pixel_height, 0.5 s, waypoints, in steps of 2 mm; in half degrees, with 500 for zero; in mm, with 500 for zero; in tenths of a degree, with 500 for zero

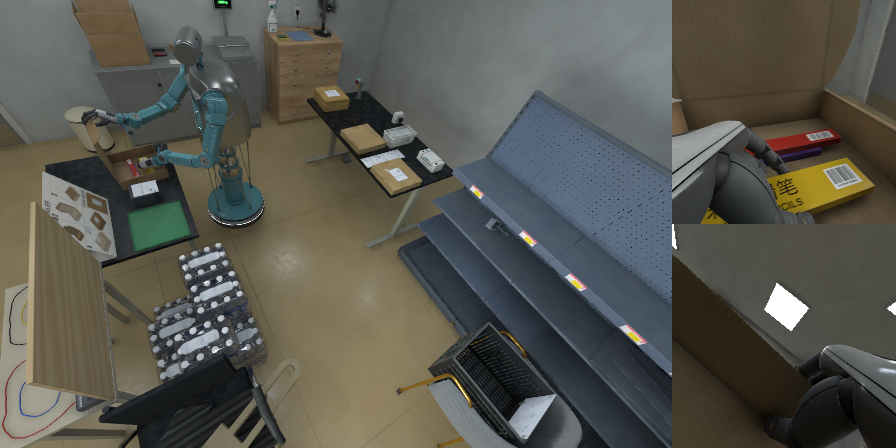R -1185 1026 1314, -76 27 -59, -22 -96 -16, 3, tips 16 37 122, 23 56 124, 5 55 125. L -1009 1329 1359, -42 74 52, 78 0 63, 29, tips 16 -17 124, 16 -77 125, 7 -45 63. Base. Camera 2104, 13 78 61, 99 -16 0

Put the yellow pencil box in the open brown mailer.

R085119540516499481542t500482502i498529500m499519500 L143159412500500500506t499504500i500496500m500500506 B500500500
